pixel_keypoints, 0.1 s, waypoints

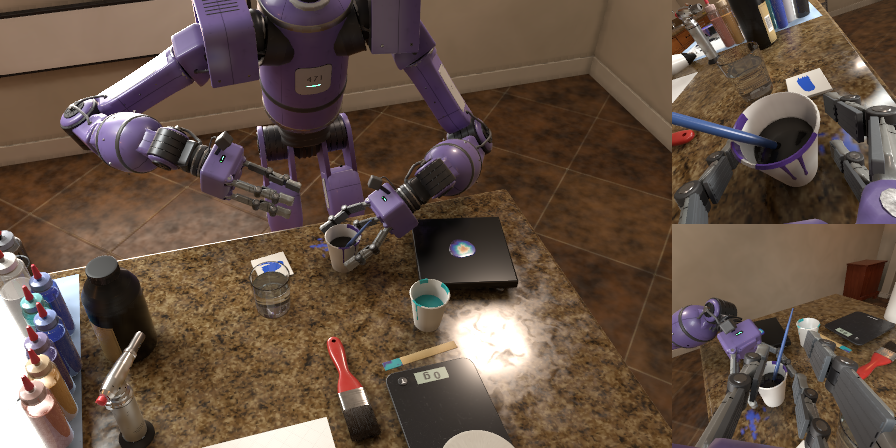R -97 -58 1303, 93 37 0, -33 82 -47, 36. L 13 53 1416, -79 61 6, -36 -54 76, 96. Camera 1042, -3 -74 -67

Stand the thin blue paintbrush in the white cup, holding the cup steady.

R392422499454438499444472499 L559472496505502496524547496
